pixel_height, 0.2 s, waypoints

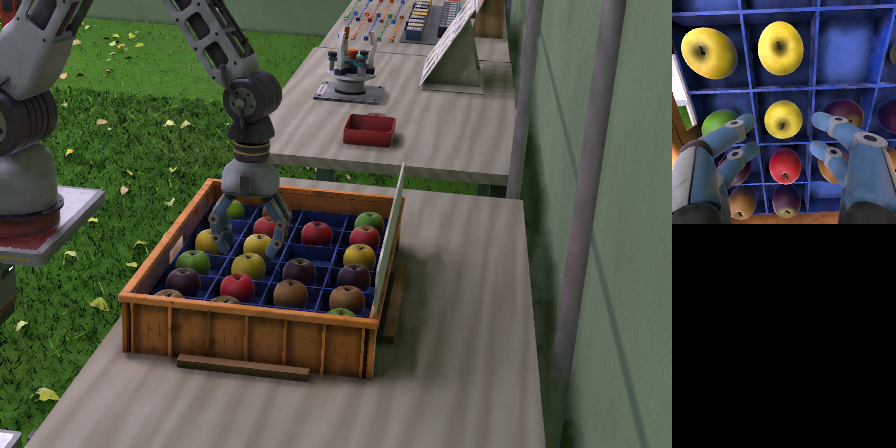R -106 690 1707, 1 100 0, 99 -1 -14, 61, tips 18 -39 146, 18 39 146, -18 38 146, -18 -39 146. Base. Camera 797, 2 35 93, 100 -6 0

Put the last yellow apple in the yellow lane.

R248253087500500501490t500505500i500495500m500495500r500505500 B500501500
